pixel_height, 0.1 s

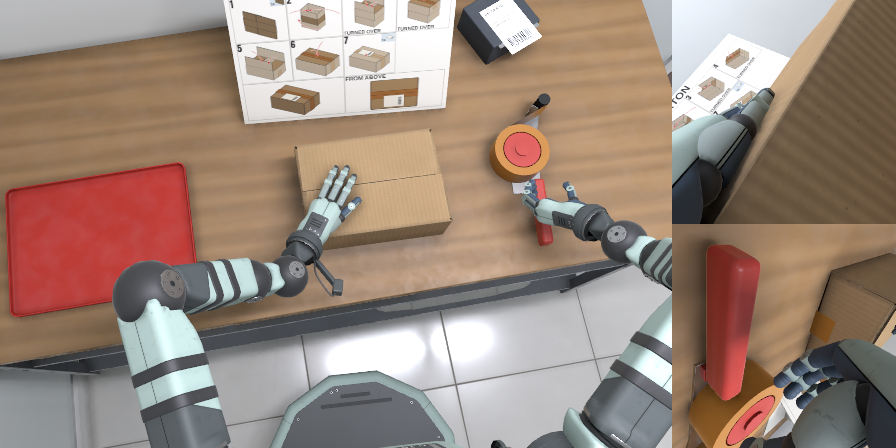R 411 1131 368, 13 53 84, -93 35 -7, 45, tips 12 10 104, 17 68 105, 3 68 105, -10 69 102. L 4 1166 332, 17 90 40, -38 44 -82, 25, tips 47 -87 62, 22 -120 81, 3 -129 85, -15 -121 82. Base. Camera 1222, 1 97 26, 100 -1 0

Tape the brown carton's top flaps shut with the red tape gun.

R548189086500500500499t500501500i500500500m500500500r500499500 L331216044496500503485t502502501i499506507m499507507r499505505 B500500500
